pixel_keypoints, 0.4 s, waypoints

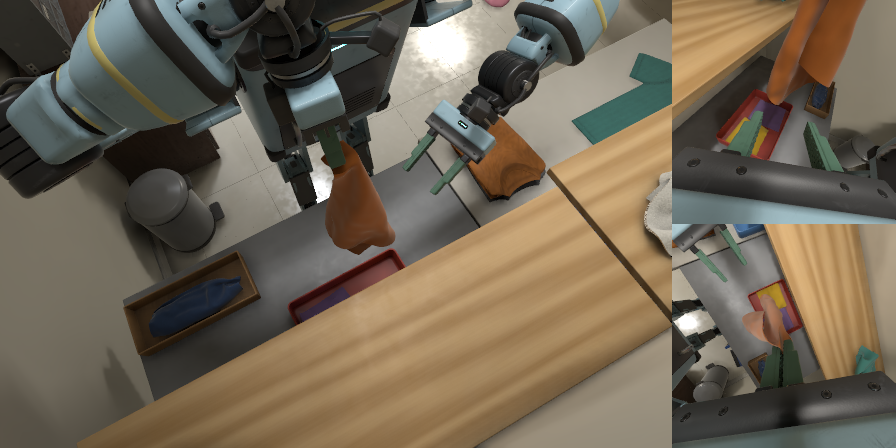R -2 -85 504, 25 57 78, 25 74 -62, 2. L 154 -84 734, -61 75 28, -68 -67 30, 55. Base. Camera 1045, -6 -37 -93

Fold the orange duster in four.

R471272532493387529502404525 L632348505570408507601449507 B500500500
